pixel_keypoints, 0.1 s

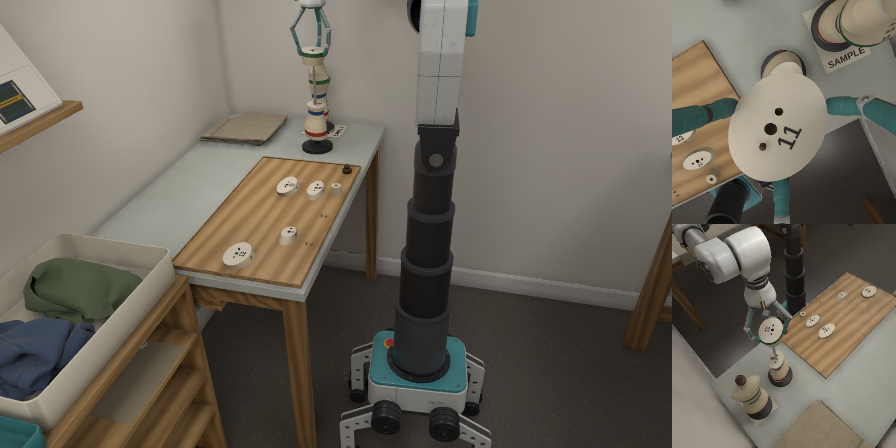R -72 -602 1809, 3 84 55, 96 -18 22, 84, tips 0 -51 199, 42 22 199, -41 21 199. Base. Camera 1652, -3 -84 -55

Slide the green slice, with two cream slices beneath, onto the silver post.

R478192508468247509493243507t500523498i480482496m518484496 B500500500
